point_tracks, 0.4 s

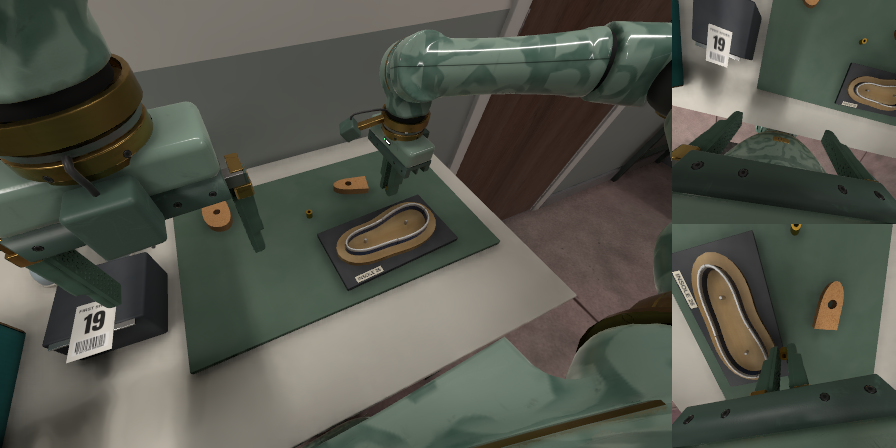R 99 -72 533, -1 60 80, -44 -72 54, 11. L -128 32 243, 0 62 79, 90 -34 27, 110. Camera 453, 0 -62 -79
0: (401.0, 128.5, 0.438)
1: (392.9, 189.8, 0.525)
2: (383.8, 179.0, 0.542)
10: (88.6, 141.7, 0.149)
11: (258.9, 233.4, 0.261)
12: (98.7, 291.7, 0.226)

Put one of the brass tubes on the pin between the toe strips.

0: (424.8, 156.3, 0.413)
1: (410.7, 214.0, 0.503)
2: (404.1, 206.2, 0.514)
10: (88.5, 141.8, 0.149)
11: (258.6, 233.3, 0.261)
12: (98.5, 291.6, 0.226)
